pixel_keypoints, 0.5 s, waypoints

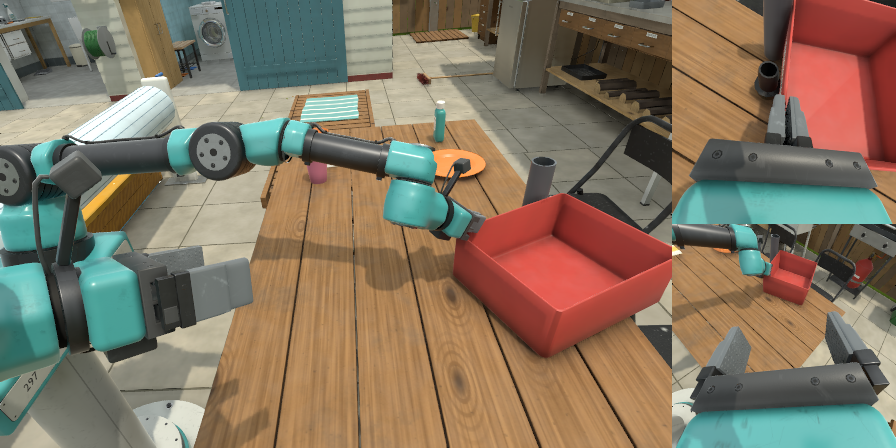R -115 46 367, 77 -15 62, 63 5 -77, 94. L 289 -4 831, 83 16 53, 40 49 -77, 4. Camera 610, -8 -83 -56

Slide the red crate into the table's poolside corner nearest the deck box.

R219627501 L588468536619475566613471556
